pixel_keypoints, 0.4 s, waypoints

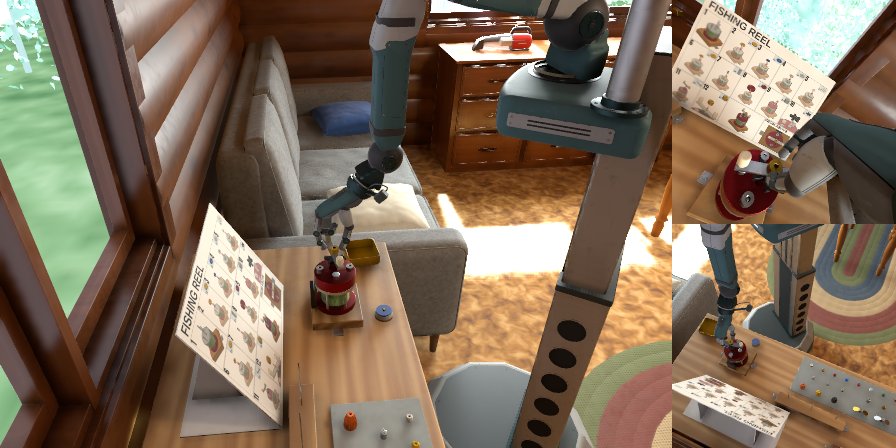R -7 48 1139, 1 92 39, -100 -2 6, 15, tips 15 26 124, 15 68 125, 6 44 74. Base. Camera 839, -1 -84 -54

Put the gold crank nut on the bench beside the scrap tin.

R495460504505534504487533504t500500500i500500500m500500500 B500500500
